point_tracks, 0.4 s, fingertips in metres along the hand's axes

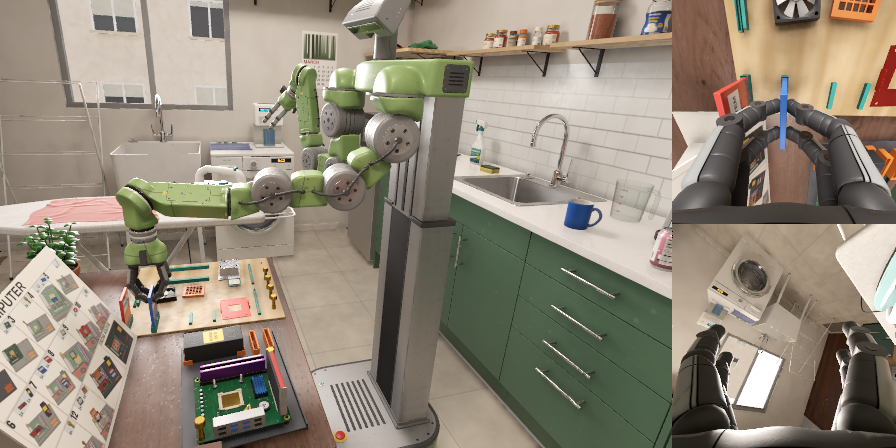R -234 -455 1680, -47 34 81, -56 59 -57, 126, tips 18 -74 147, 18 74 147, -18 74 147, -18 -74 147. L -468 177 1017, -4 94 34, 96 -6 28, 1, tips 18 8 146, 18 -9 146, -18 -9 146, -18 8 146. Base. Camera 1381, 4 -94 -34
0: (290.0, 97.1, 1.582)
1: (290.2, 106.8, 1.722)
2: (267.7, 122.1, 1.638)
3 thumb: (0.018, -0.074, 0.147)
4 index: (0.018, 0.074, 0.147)
5 middle: (-0.018, 0.074, 0.147)
6 ring: (-0.018, -0.074, 0.147)
10: (144.6, 249.3, 0.976)
11: (154.8, 292.3, 1.020)
12: (146.0, 293.2, 1.014)
13 thumb: (0.018, 0.008, 0.146)
14 index: (0.018, -0.009, 0.146)
15 middle: (-0.018, -0.009, 0.146)
16 ring: (-0.018, 0.008, 0.146)
base: (0.000, 0.000, 0.000)

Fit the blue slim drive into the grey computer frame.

10: (145.3, 230.7, 0.952)
11: (155.6, 275.5, 0.996)
12: (146.7, 276.4, 0.990)
13 thumb: (0.018, -0.013, 0.134)
14 index: (0.018, 0.022, 0.127)
15 middle: (-0.018, 0.022, 0.127)
16 ring: (-0.018, -0.022, 0.127)
